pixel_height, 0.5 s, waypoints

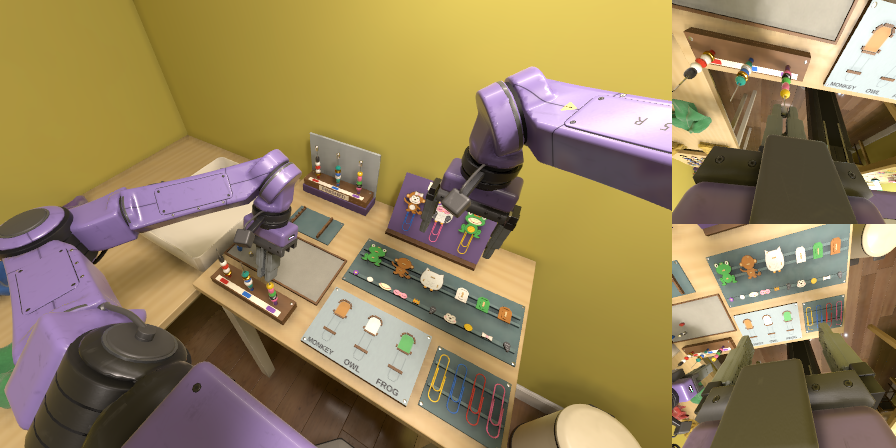R 198 366 313, 0 100 0, 85 0 -53, 94. L -141 510 336, -17 94 -29, 86 0 -51, 10. Base. Camera 653, 0 74 68, 100 0 0

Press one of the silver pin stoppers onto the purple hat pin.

R455234286 L267272137500500500490 B500500500
